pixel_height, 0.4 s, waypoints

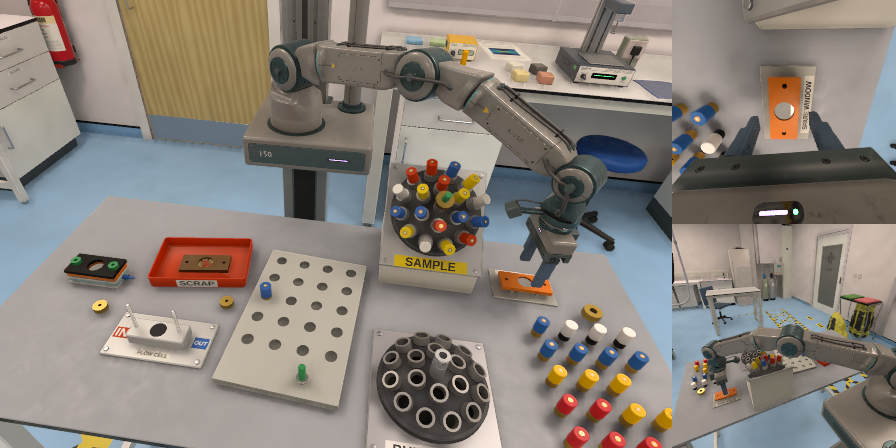R 439 585 590, 0 100 1, 5 -1 100, 65. Camera 653, 3 63 77, 100 -5 0

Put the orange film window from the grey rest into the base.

R530269061499511499500
